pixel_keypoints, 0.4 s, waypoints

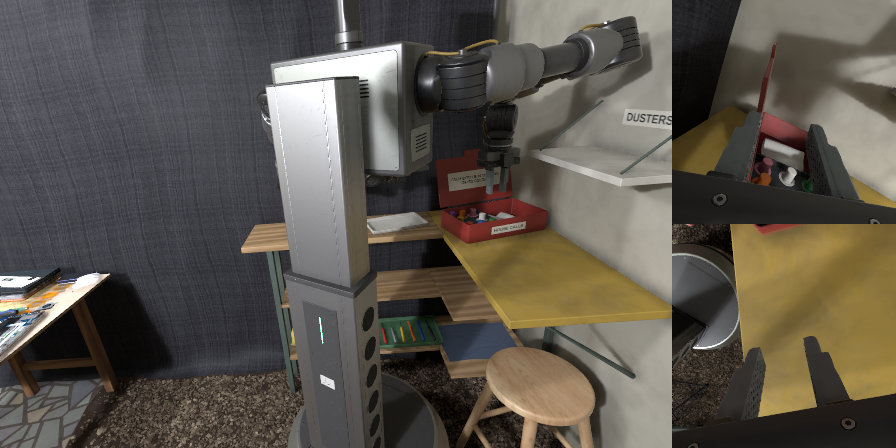R 488 -107 1056, 9 93 36, 97 -16 18, 35. L 334 -216 1333, 98 -14 17, 18 8 -98, 40. Base. Camera 548, -8 -93 -36

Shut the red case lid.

R663388488652450488668446489 L555419515587412511579414519 B500500500
